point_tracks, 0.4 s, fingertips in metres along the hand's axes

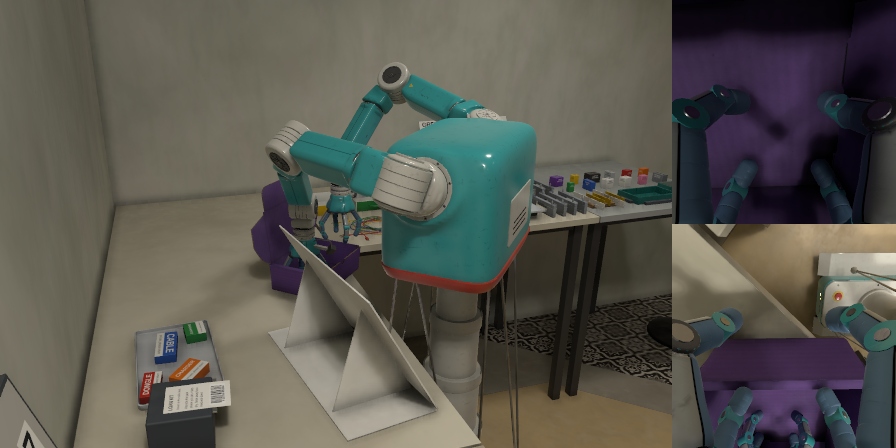R 14 30 1779, 0 95 32, 28 31 -91, 79, tips 0 -46 123, 46 0 123, 0 46 122, -45 0 122. L -86 153 1655, 1 94 35, 24 34 -91, 66, tips 0 40 123, 40 0 123, 0 -39 123, -40 0 123. Base. Camera 1538, -1 -94 -34
0: (339.6, 194.5, 1.740)
1: (335.0, 227.8, 1.824)
2: (344.5, 238.6, 1.734)
3 thumb: (0.000, -0.046, 0.123)
4 index: (0.046, 0.000, 0.123)
5 middle: (0.000, 0.046, 0.122)
6 ring: (-0.045, 0.000, 0.122)
10: (303.1, 237.8, 1.613)
11: (307.3, 284.5, 1.616)
12: (301.2, 271.6, 1.693)
13 thumb: (0.000, 0.040, 0.123)
14 index: (0.040, 0.000, 0.123)
15 middle: (0.000, -0.039, 0.123)
16 ring: (-0.040, 0.000, 0.123)
base: (0.000, 0.000, 0.000)

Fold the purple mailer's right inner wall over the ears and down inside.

0: (339.1, 197.7, 1.744)
1: (335.1, 230.6, 1.828)
2: (344.5, 241.6, 1.739)
5 middle: (0.000, 0.046, 0.124)
6 ring: (-0.047, 0.000, 0.124)
10: (304.1, 239.5, 1.614)
11: (309.8, 287.8, 1.606)
12: (301.3, 272.0, 1.703)
13 thumb: (0.000, 0.055, 0.123)
14 index: (0.063, 0.000, 0.123)
15 middle: (0.000, -0.052, 0.124)
16 ring: (-0.058, 0.000, 0.124)
base: (0.000, 0.000, 0.001)
